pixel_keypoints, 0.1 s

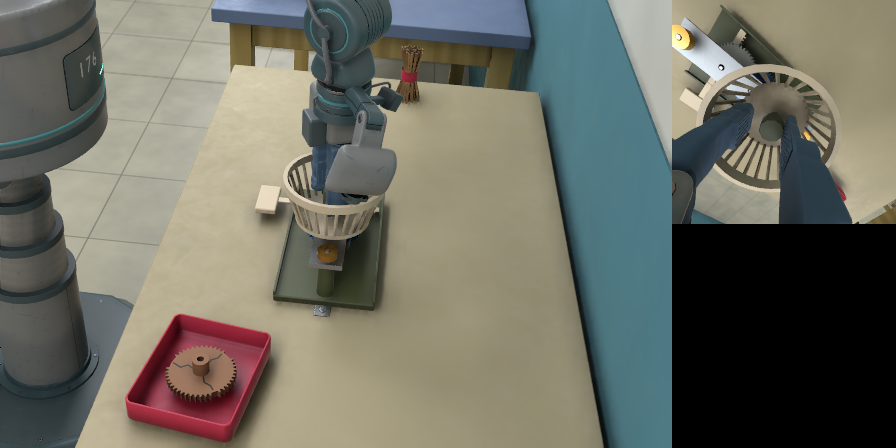R 1 -25 1116, -5 80 60, 32 58 -75, 39. Camera 771, 5 -80 -60

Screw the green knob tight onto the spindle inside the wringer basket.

R505347500493449500507488500
